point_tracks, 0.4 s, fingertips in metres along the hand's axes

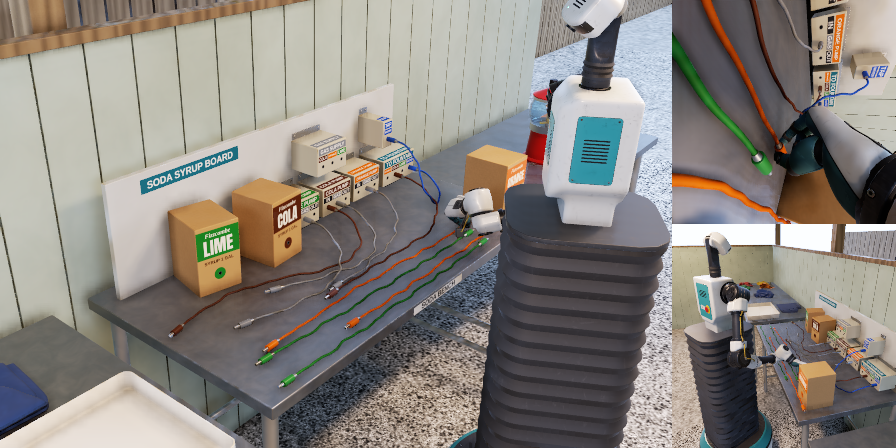R 402 0 2360, 41 44 80, -76 -32 56, 2, tips 14 35 124, 16 59 126, 6 44 69, -10 40 61, -21 40 55. Base. Camera 1053, 1 -90 -44
0: (451.6, 205.8, 2.264)
1: (465.3, 224.2, 2.354)
2: (459.4, 222.0, 2.366)
3 thumb: (0.014, 0.035, 0.124)
4 index: (0.016, 0.059, 0.126)
5 middle: (0.006, 0.044, 0.069)
6 ring: (-0.010, 0.040, 0.061)
7 little: (-0.021, 0.040, 0.055)
base: (0.000, 0.000, 0.000)

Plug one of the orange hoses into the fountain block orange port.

0: (448.8, 193.3, 2.255)
1: (462.3, 212.3, 2.345)
2: (456.7, 210.4, 2.357)
3 thumb: (0.018, 0.062, 0.113)
4 index: (0.021, 0.032, 0.114)
5 middle: (0.007, 0.044, 0.066)
6 ring: (-0.010, 0.041, 0.058)
7 little: (-0.021, 0.040, 0.052)
